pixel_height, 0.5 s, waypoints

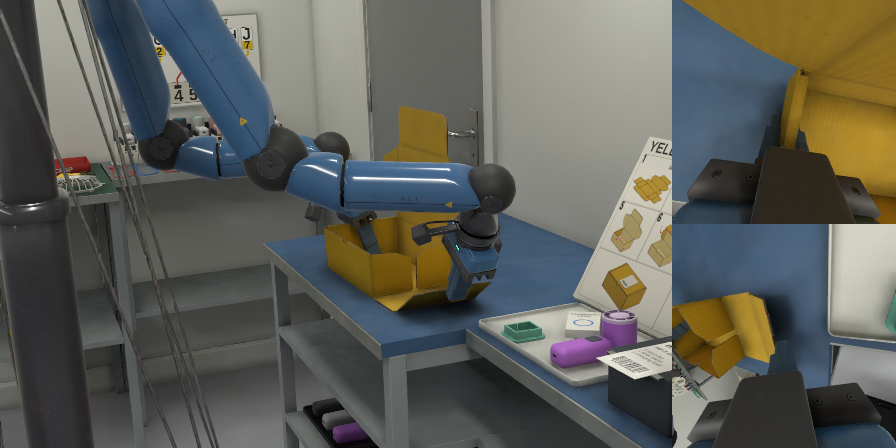R 170 485 1513, -18 85 50, 30 53 -79, 0. L 42 511 1892, 31 94 12, 37 0 -93, 14. Base. Camera 534, -1 23 97, 100 6 0

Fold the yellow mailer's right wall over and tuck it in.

R444282051518500508500 L372253016500500499497 B500500501
